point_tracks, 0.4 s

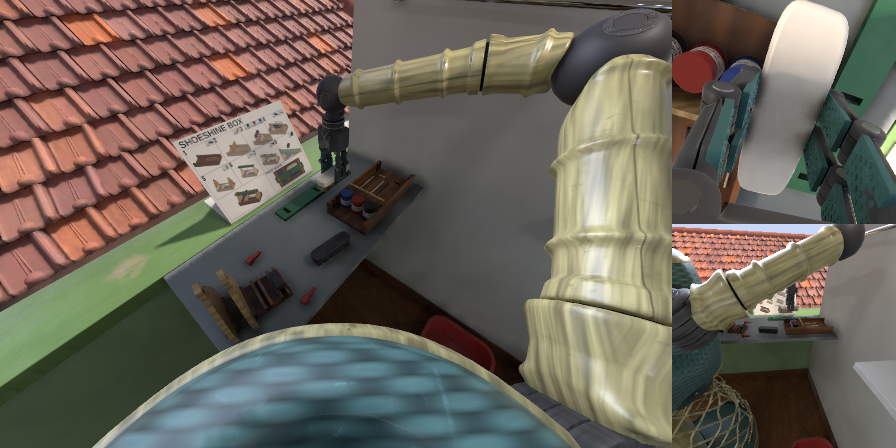R -8 -180 748, 0 65 76, -79 -47 40, 43. Base. Camera 609, 0 -66 -75
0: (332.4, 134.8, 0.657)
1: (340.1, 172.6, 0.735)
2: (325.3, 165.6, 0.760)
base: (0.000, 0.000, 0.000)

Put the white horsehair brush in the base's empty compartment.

0: (360.5, 121.8, 0.683)
1: (364.2, 159.2, 0.762)
2: (351.1, 153.6, 0.785)
